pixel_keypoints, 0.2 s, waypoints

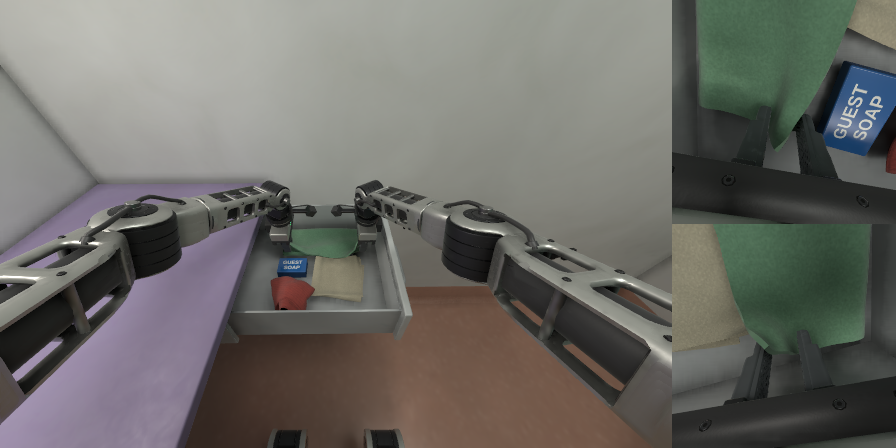R 83 61 716, 0 64 77, -1 -77 64, 26. L -151 63 714, 0 64 77, 1 77 -64, 27. Base. Head 0 43. Camera 1249, 0 -73 -68

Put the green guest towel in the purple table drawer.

R532469445529523444527505449 L442470445448524444449506449 B500500500
